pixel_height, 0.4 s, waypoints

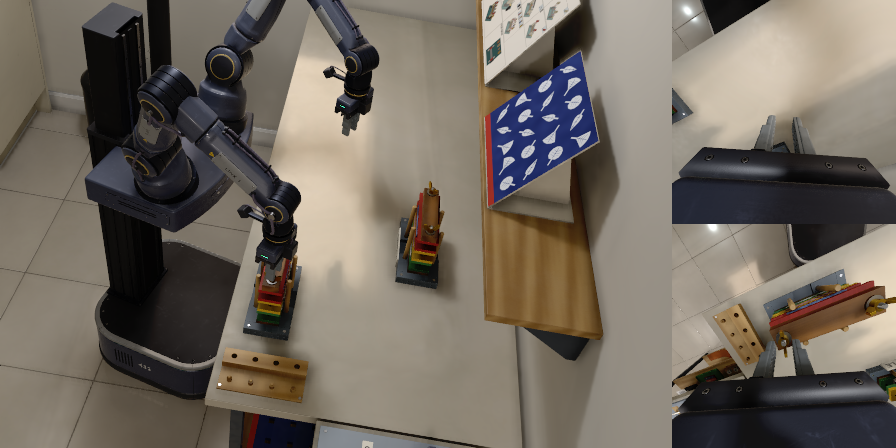R 26 1325 1092, 0 100 0, 42 0 91, 23. L 203 1293 1591, 0 100 0, 60 0 80, 24. Base. Camera 1535, 9 72 68, 99 -13 0

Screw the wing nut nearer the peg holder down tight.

R273269212500398500500 L349127242500500500500 B500500500
